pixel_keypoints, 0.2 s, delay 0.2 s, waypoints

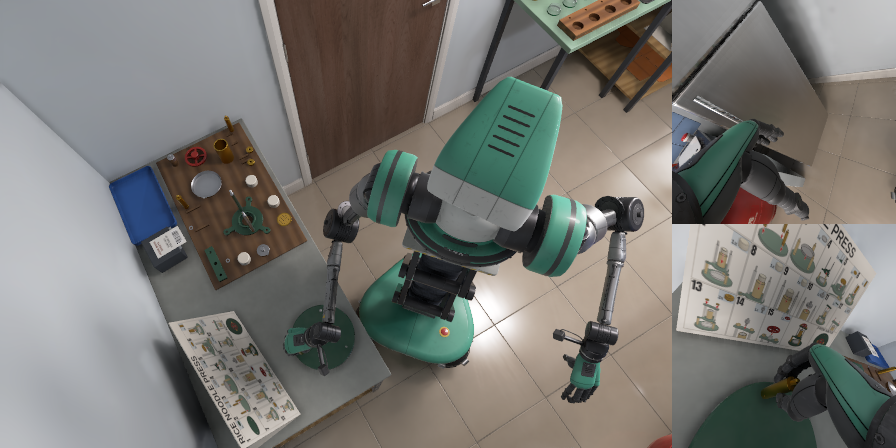R -119 410 1499, 5 38 92, -100 10 1, 10, tips 9 34 123, 24 57 125, 6 60 125, -10 43 56, -22 42 51. L 693 461 1385, 6 38 92, 18 -92 36, 96, tips 15 12 123, 21 -106 124, 4 -106 125, -13 -107 122, -28 -104 102. Base. Camera 1609, -5 -39 -92

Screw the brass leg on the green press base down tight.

R458678500465685500459685501t509526489i497488495m500487494r501499501l500500500 L745722500727697500727756500 B500500500
